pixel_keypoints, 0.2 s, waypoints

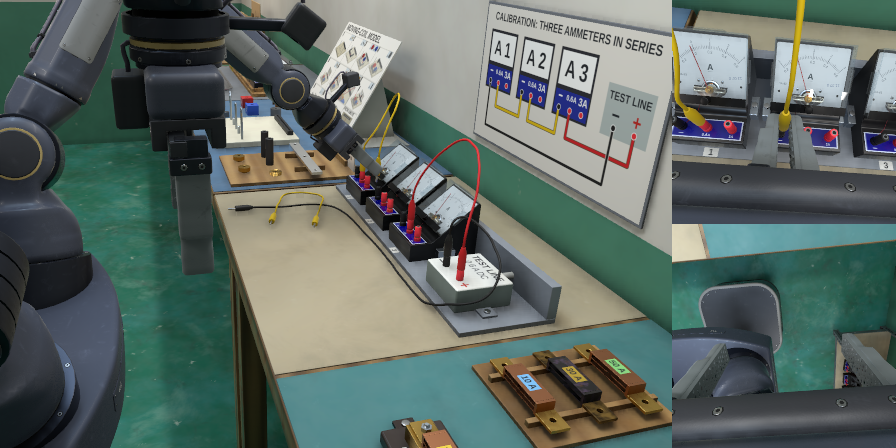R -111 -2 482, -3 91 40, 28 40 -87, 110. L 68 -106 1172, 68 56 48, 29 39 -87, 10. Base. Camera 479, 3 -91 -40

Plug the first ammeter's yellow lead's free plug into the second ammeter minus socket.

R344255499 L494354502539417506536413498 B500500500
